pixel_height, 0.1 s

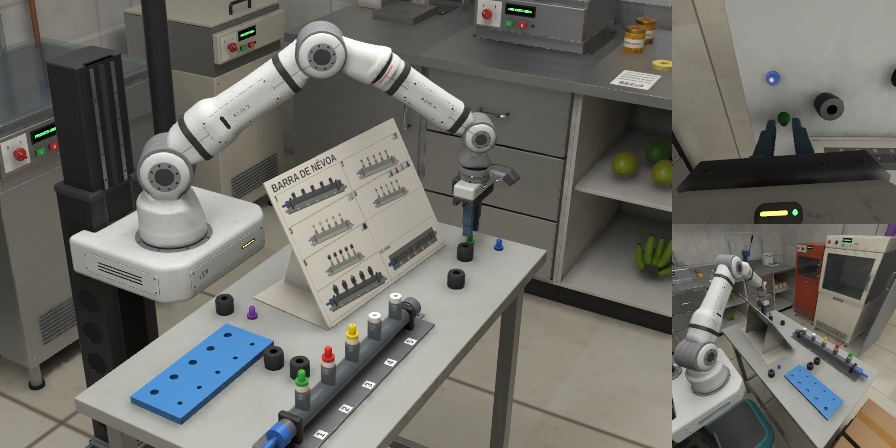R 290 948 1817, 0 100 0, -53 0 -85, 23. Camera 987, 0 46 89, 100 1 0

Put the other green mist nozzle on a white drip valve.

R469232025
